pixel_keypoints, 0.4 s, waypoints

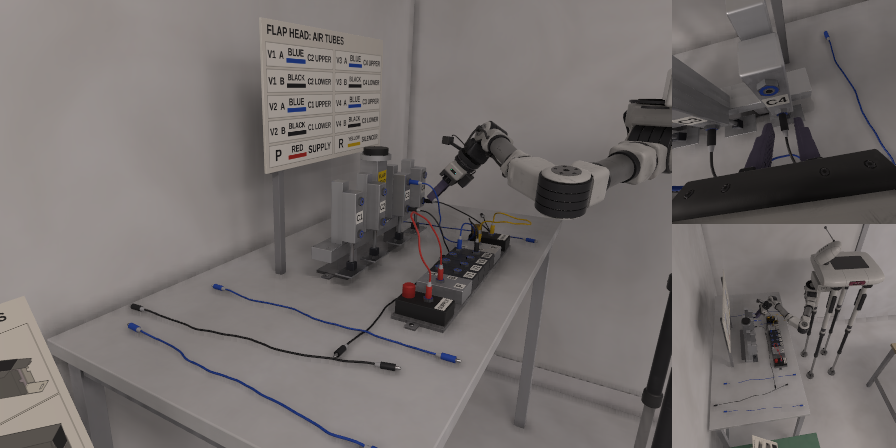R 281 -84 1341, -54 64 54, 53 -24 81, 28. Base. Camera 1300, 1 -96 -28

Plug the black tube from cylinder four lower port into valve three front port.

R636395503606438517615436511 B500500500
